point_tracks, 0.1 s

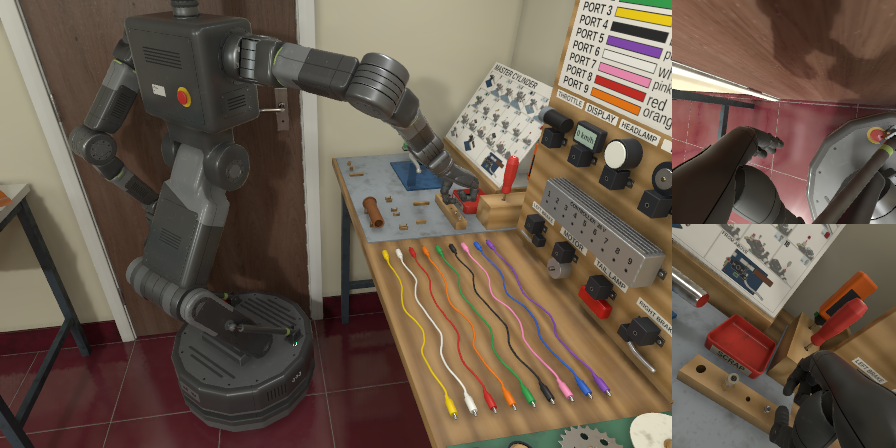R 337 -53 1200, 9 83 55, 98 -16 8, 5, tips 17 32 106, 18 62 108, 6 43 74, -10 40 66, -21 39 60. L -600 129 1579, 38 92 10, 71 -22 -67, 96, tips 15 12 123, 21 -106 124, 4 -106 125, -13 -107 122, -28 -104 102. Base. Camera 1484, 0 -84 -54
0: (460.9, 163.9, 1.135)
1: (453.5, 204.2, 1.199)
2: (462.3, 202.8, 1.201)
3: (0.017, 0.032, 0.106)
4: (0.018, 0.062, 0.108)
5: (0.006, 0.043, 0.074)
6: (-0.010, 0.040, 0.066)
7: (-0.021, 0.039, 0.060)
10: (154.8, 228.3, 1.567)
11: (176.3, 256.1, 1.540)
12: (161.8, 261.4, 1.618)
13: (0.015, 0.012, 0.123)
14: (0.021, -0.106, 0.124)
15: (0.004, -0.106, 0.125)
16: (-0.013, -0.107, 0.122)
17: (-0.028, -0.104, 0.102)
base: (0.000, 0.000, 0.000)

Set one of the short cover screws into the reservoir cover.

0: (460.2, 167.8, 1.142)
1: (452.7, 207.8, 1.206)
2: (461.6, 206.4, 1.209)
5: (0.006, 0.043, 0.075)
6: (-0.010, 0.040, 0.067)
